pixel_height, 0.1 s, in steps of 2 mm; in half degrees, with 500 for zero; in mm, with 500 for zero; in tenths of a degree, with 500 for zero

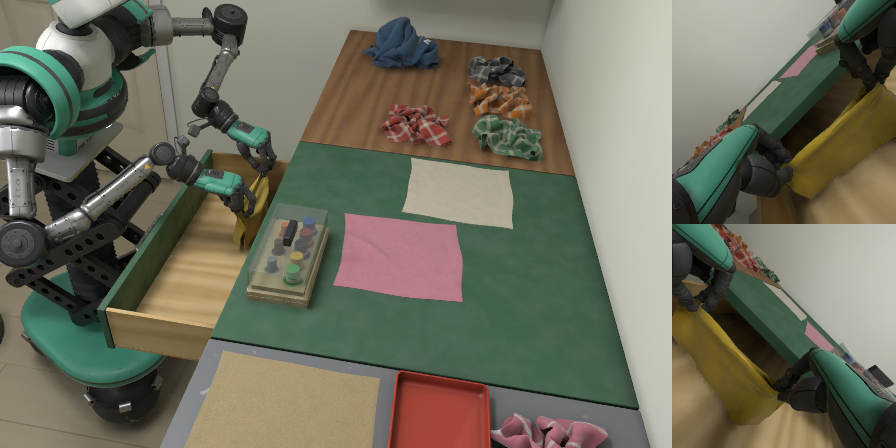R -186 832 1126, 30 95 -4, 95 -30 4, 0, tips 11 46 124, 25 48 125, 5 62 125, -10 43 56, -22 42 51. L -150 833 1313, 31 95 -5, -88 30 36, 0, tips 15 -42 122, 23 -54 126, 4 -50 123, -10 -43 56, -22 -42 51. Base. Camera 1643, 3 60 80, 100 -5 0

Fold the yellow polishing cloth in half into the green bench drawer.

R236212403500500503500t508529486i493485493m500488494r500500500l500500500 L259171403501500503500t503478490i497515494m501510494r500500500l501500500 B500500500
